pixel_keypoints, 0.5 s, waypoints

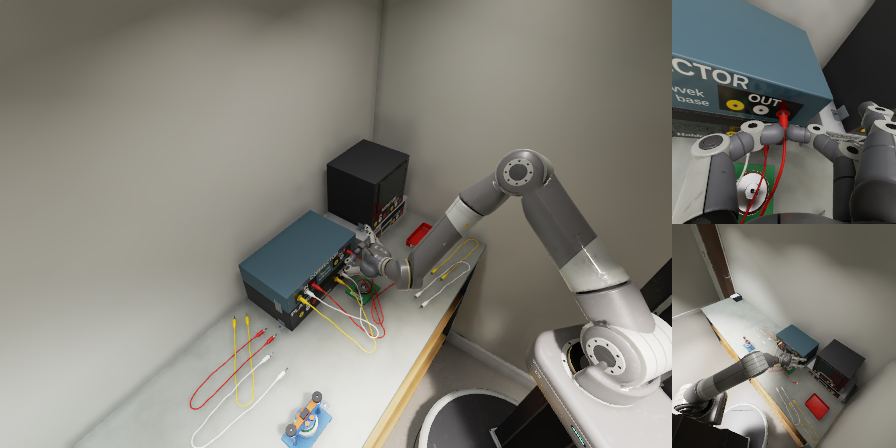R 61 107 1198, -53 -14 84, 64 -72 28, 1, tips 0 -12 156, 30 104 172, 0 12 159, -30 101 173. Base. Camera 1017, -1 -75 -67

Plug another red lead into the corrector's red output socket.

R536555506514544506516541504t500502499i500495503m500494498r500499501 B500500500
